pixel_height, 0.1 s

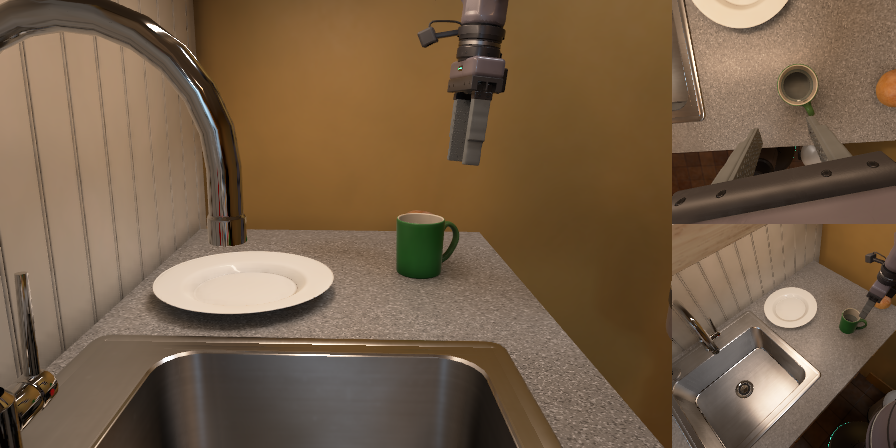R 200 101 835, -10 99 -5, -10 4 99, 62. Camera 306, 0 25 97, 100 0 0

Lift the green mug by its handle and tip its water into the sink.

R462170173504483501500
